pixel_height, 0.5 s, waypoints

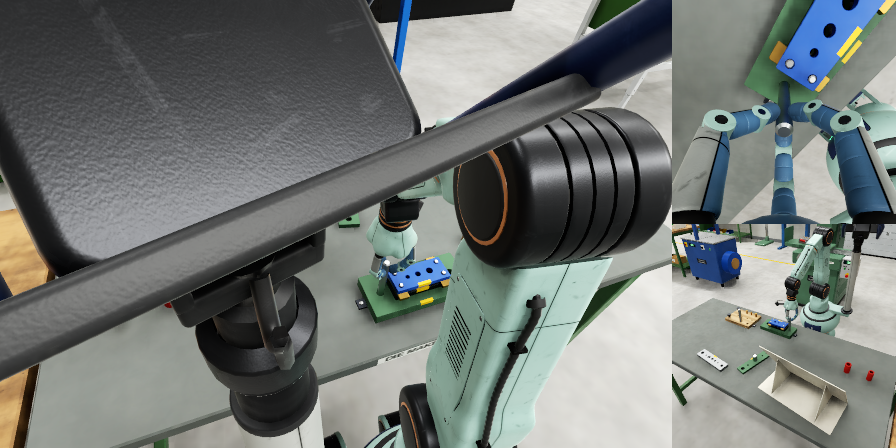R 126 634 479, 3 100 5, 38 3 -92, 10, tips 0 -13 145, 11 7 145, -12 6 145. Base. Camera 759, 2 73 69, 100 -3 0

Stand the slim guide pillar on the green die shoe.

R384270113500500500490t500506497i492496496m509495495 B500500500
